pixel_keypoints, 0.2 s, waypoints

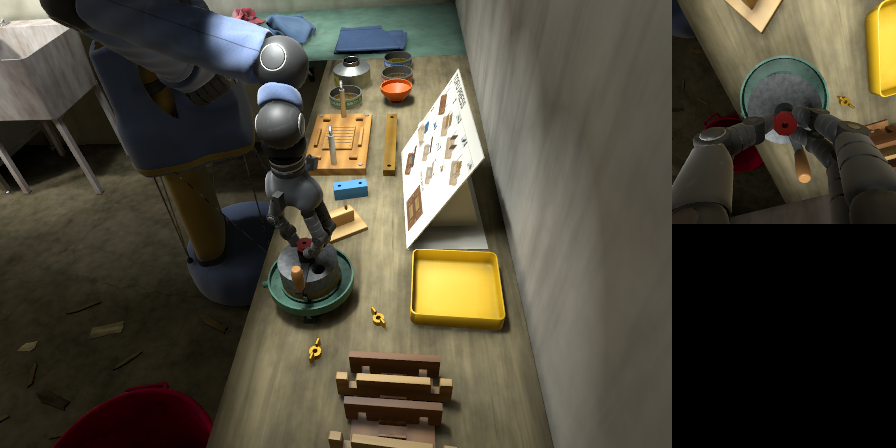R -64 36 911, 9 74 67, 86 28 -43, 19, tips 0 -23 176, 15 19 177, -15 19 177. Base. Camera 796, -9 -74 -67

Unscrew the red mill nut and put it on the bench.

R457455497461526490473526505t500511496i500493498m500494498 B500500500
